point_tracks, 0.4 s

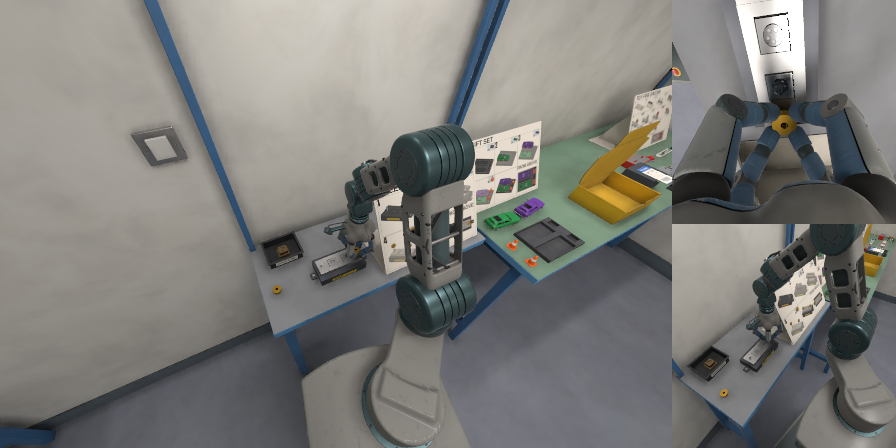R 69 88 861, 1 67 74, 45 -67 60, 21, tips 0 -20 157, 21 0 157, 0 20 157, -20 0 156. Base. Camera 761, 0 -67 -74
0: (357.0, 225.3, 0.772)
1: (352.6, 253.0, 0.849)
2: (357.4, 244.2, 0.873)
3: (0.000, -0.020, 0.157)
4: (0.021, 0.000, 0.157)
5: (0.000, 0.020, 0.157)
6: (-0.020, 0.000, 0.156)
base: (0.000, 0.000, 0.000)

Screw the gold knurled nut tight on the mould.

0: (357.0, 224.9, 0.772)
1: (351.2, 248.6, 0.860)
2: (358.8, 247.7, 0.862)
3: (0.000, -0.007, 0.150)
4: (0.001, 0.000, 0.146)
5: (0.000, 0.000, 0.146)
6: (-0.001, 0.000, 0.146)
